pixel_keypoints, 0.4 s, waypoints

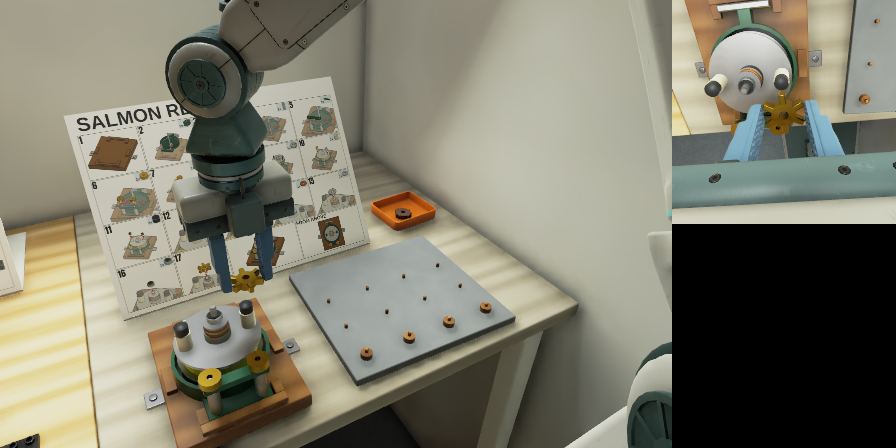R -102 56 534, 1 85 53, 89 -25 39, 37. Base. Camera 1268, -1 -85 -53

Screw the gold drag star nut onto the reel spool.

R356458504357612496390581513 B500500500
